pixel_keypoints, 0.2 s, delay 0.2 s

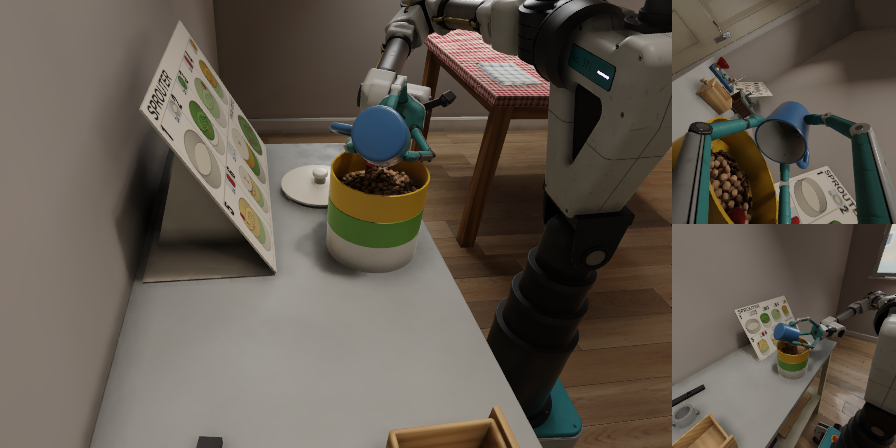R 70 -122 667, -26 38 -89, -77 -63 -5, 70, tips 0 -40 199, 35 20 200, -38 23 199. Camera 1336, 6 -81 -58

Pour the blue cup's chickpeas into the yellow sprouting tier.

R561318458567399489524353476t500523495i471483492m532481492
